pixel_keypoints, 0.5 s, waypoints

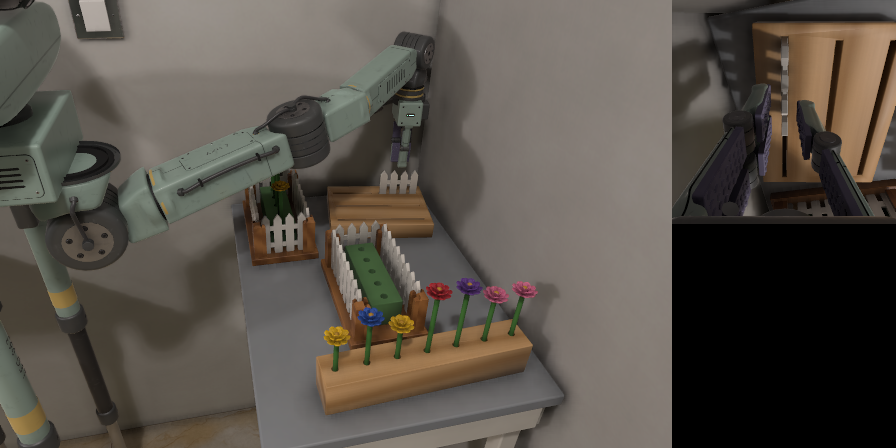R 154 -157 1200, -3 83 55, 6 55 -83, 20. Camera 662, 3 -83 -55

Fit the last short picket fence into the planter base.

R567356523561419521563432522
